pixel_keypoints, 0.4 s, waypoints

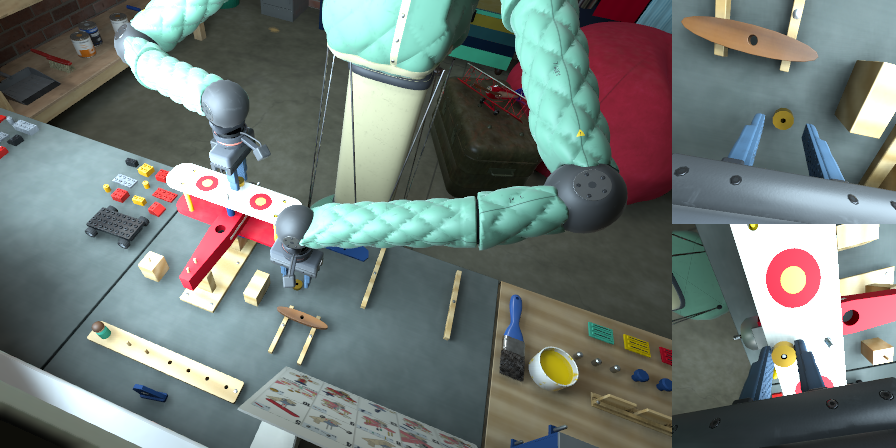R -229 -103 887, -9 61 78, -35 72 -60, 25. L -96 133 920, -9 62 78, -93 -32 15, 45. Base. Camera 854, 9 -62 -78

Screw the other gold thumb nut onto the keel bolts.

R396374500403420505402448494 L460539500 B500500500
